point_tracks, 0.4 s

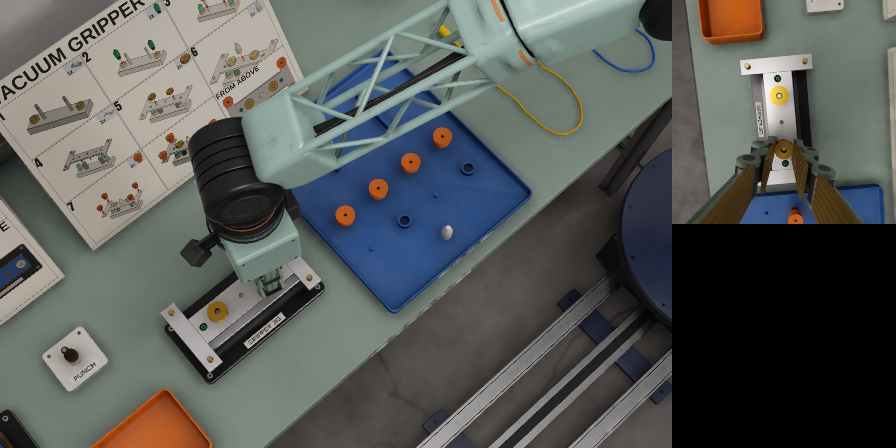R -102 66 1262, 0 36 93, -47 -83 32, 26. Base. Camera 1301, 0 -36 -93
0: (253.2, 241.4, 1.150)
1: (268.4, 285.2, 1.254)
2: (253.5, 256.8, 1.269)
base: (0.000, 0.000, 0.000)

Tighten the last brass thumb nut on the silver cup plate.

0: (254.2, 241.4, 1.149)
1: (271.0, 289.9, 1.252)
2: (251.3, 252.3, 1.271)
base: (0.000, 0.000, 0.001)
